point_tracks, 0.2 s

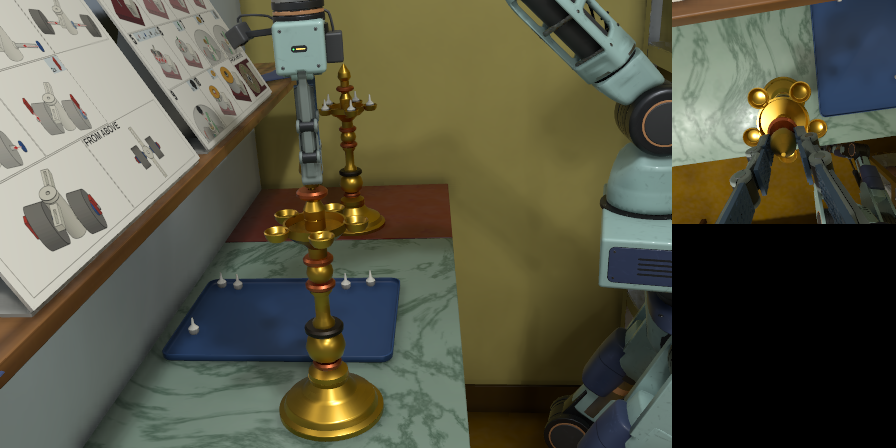R -32 -79 916, 7 93 36, 0 -36 93, 29. Base. Camera 630, -7 -93 -36
0: (302.5, 69.3, 0.873)
1: (310.1, 167.7, 0.893)
2: (311.4, 157.1, 0.939)
base: (0.000, 0.000, 0.000)

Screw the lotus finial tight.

0: (301.0, 68.9, 0.870)
1: (304.8, 164.6, 0.904)
2: (312.3, 160.4, 0.921)
